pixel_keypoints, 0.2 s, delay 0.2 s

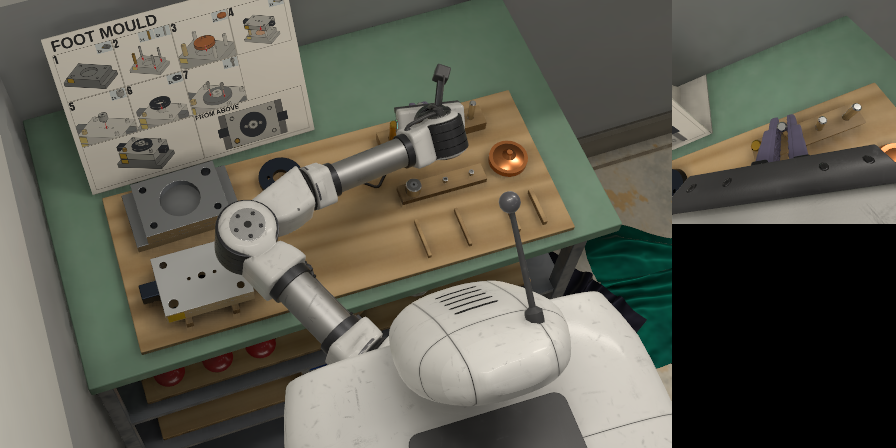R 147 -204 1922, -11 -29 95, 99 -12 7, 11. Base. Camera 1684, 1 -48 -88

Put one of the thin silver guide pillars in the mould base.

R553337469537318471549316470
